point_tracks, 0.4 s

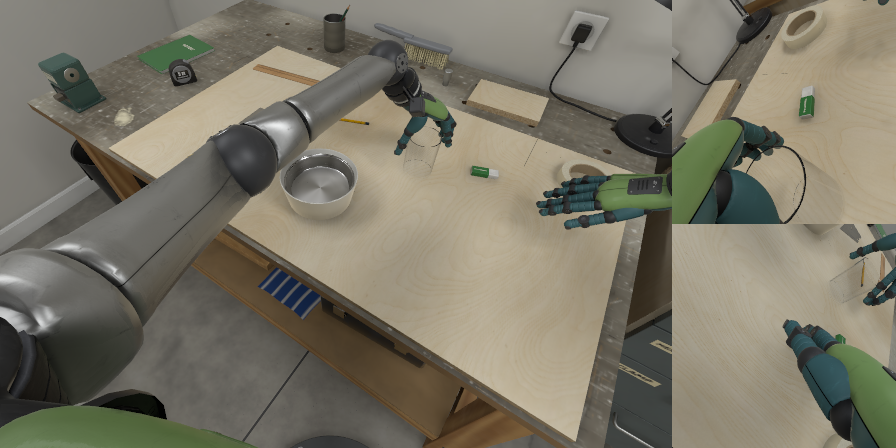R 484 9 637, 19 53 83, -87 -30 39, 28, tips 55 104 74, 27 143 97, 5 151 105, -17 145 98, -40 122 85. L 195 -174 770, 0 61 79, -96 22 -16, 96, tips 15 12 123, 21 -106 124, 4 -106 126, -13 -107 122, -28 -102 104. Camera 1444, 0 -61 -79
0: (632.6, 188.2, 0.537)
1: (613.7, 232.2, 0.627)
2: (583.3, 224.2, 0.646)
3: (0.055, 0.104, 0.074)
4: (0.027, 0.143, 0.097)
5: (0.005, 0.151, 0.105)
6: (-0.017, 0.145, 0.098)
7: (-0.040, 0.122, 0.085)
10: (434.6, 96.0, 0.675)
11: (398.2, 149.3, 0.761)
12: (446.4, 139.9, 0.780)
13: (0.015, 0.012, 0.123)
14: (0.021, -0.106, 0.124)
15: (0.004, -0.106, 0.126)
16: (-0.013, -0.107, 0.122)
17: (-0.028, -0.102, 0.104)

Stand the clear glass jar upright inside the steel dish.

0: (632.7, 188.2, 0.537)
1: (613.8, 232.3, 0.627)
2: (583.3, 224.2, 0.646)
5: (0.004, 0.154, 0.101)
7: (-0.040, 0.123, 0.085)
10: (434.4, 96.4, 0.675)
11: (399.5, 149.2, 0.762)
12: (444.7, 140.4, 0.779)
13: (0.015, 0.001, 0.125)
14: (0.021, -0.101, 0.126)
15: (0.004, -0.101, 0.126)
16: (-0.013, -0.102, 0.122)
17: (-0.028, -0.097, 0.107)
